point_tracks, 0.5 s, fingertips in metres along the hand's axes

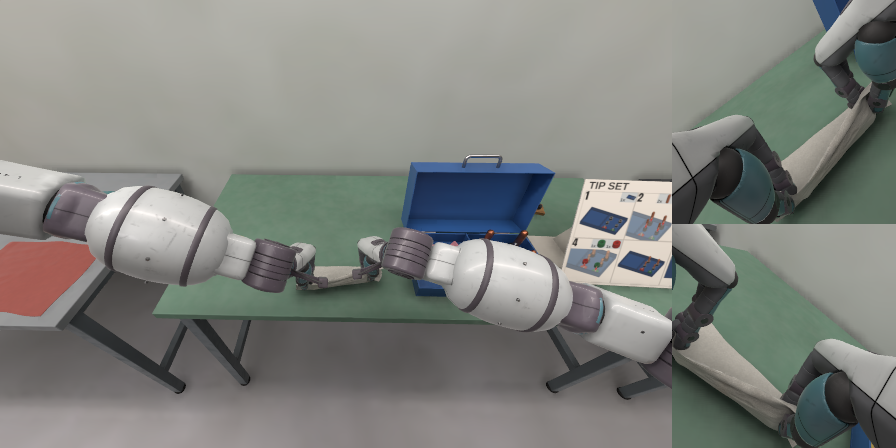R 91 141 719, 0 72 69, -22 -68 70, 0, tips 14 51 152, 27 64 155, 5 67 156. L -83 156 699, 1 72 70, -14 69 -71, 0, tips 19 -47 154, 30 -61 154, 5 -61 155. Base. Head 0 44. Camera 647, 0 -72 -69
0: (371.1, 245.0, 0.636)
1: (368.2, 275.8, 0.712)
2: (366.0, 270.0, 0.726)
3 thumb: (0.014, 0.051, 0.152)
4 index: (0.027, 0.064, 0.155)
5 middle: (0.005, 0.067, 0.156)
10: (300.6, 251.9, 0.615)
11: (304.1, 282.8, 0.692)
12: (305.8, 276.7, 0.706)
13 thumb: (0.019, -0.047, 0.154)
14 index: (0.030, -0.061, 0.154)
15 middle: (0.005, -0.061, 0.155)
base: (0.000, 0.000, 0.000)
head: (0.000, 0.767)

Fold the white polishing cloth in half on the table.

0: (371.4, 253.0, 0.634)
1: (368.5, 283.1, 0.711)
2: (366.2, 277.2, 0.725)
3 thumb: (0.024, 0.075, 0.144)
4 index: (0.028, 0.046, 0.148)
5 middle: (0.006, 0.056, 0.150)
10: (300.3, 260.5, 0.615)
11: (303.8, 290.4, 0.692)
12: (305.4, 284.1, 0.706)
13 thumb: (0.024, -0.074, 0.143)
14 index: (0.029, -0.044, 0.147)
15 middle: (0.006, -0.053, 0.151)
